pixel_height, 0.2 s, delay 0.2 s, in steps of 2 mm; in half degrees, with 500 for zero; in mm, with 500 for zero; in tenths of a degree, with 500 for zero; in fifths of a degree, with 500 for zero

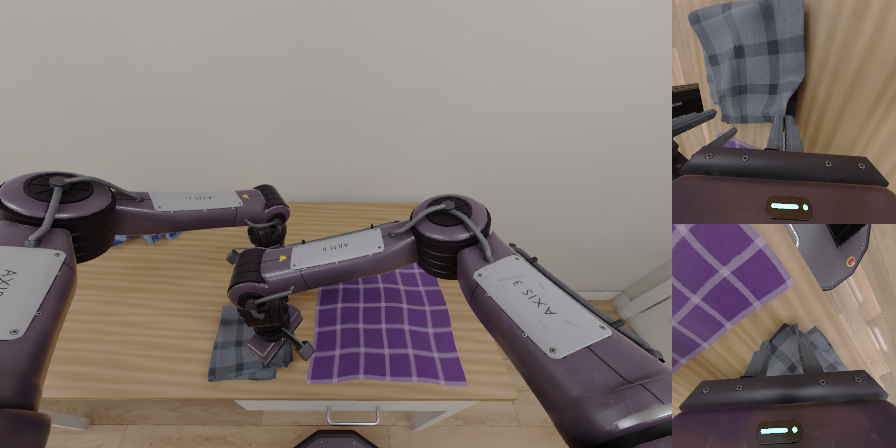R -121 617 206, 0 100 0, -54 0 -84, 39. L -155 614 324, 0 95 -31, -1 31 95, 3. Base. Head 0 45. Camera 1479, 0 71 70, 100 0 0

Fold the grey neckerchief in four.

R283347431500532500500 L276300432500500500501 B500500500 E500500
